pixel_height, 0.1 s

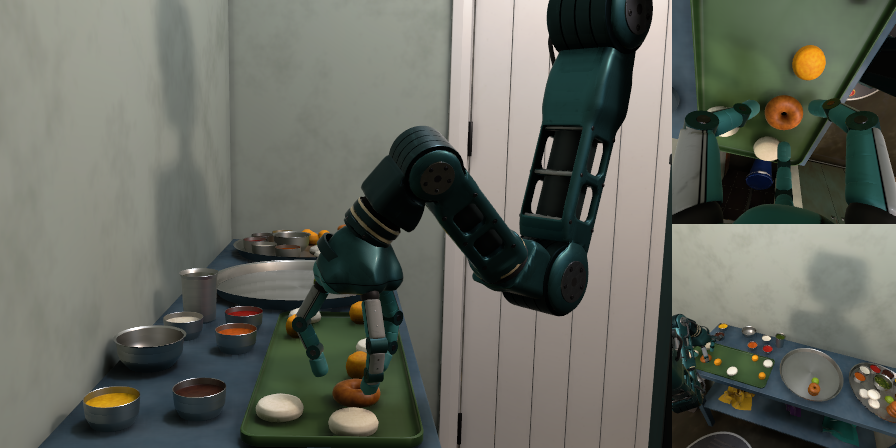R 26 279 757, 0 100 0, 97 0 -23, 66, tips 0 -41 153, 36 21 153, -36 21 153. Base. Camera 323, 0 15 99, 100 -1 0

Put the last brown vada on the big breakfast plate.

R356381027500500500499t500501500i500500500m500500500 B500500500
